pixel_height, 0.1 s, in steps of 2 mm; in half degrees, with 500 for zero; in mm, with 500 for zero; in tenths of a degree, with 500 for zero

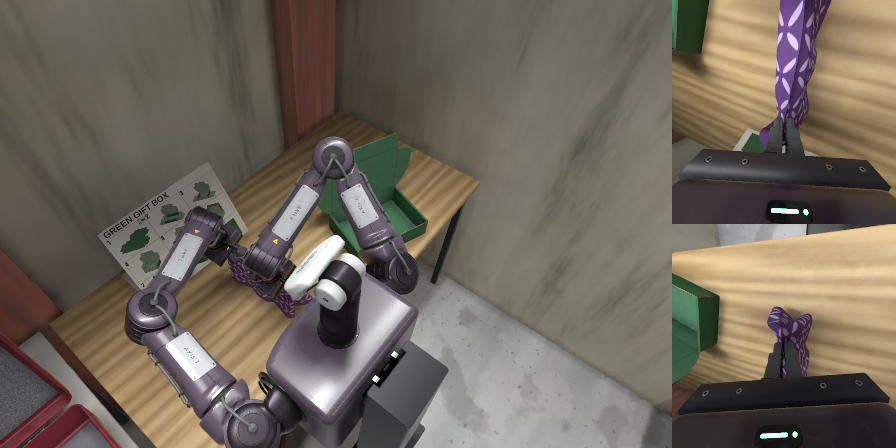R -130 1108 678, 19 94 27, -52 33 -79, 4. L -293 1107 785, 19 94 28, -52 33 -79, 4. Base. Camera 2073, 1 77 64, 100 -1 0

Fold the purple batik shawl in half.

R288283482501500500502 L238253482501500500502
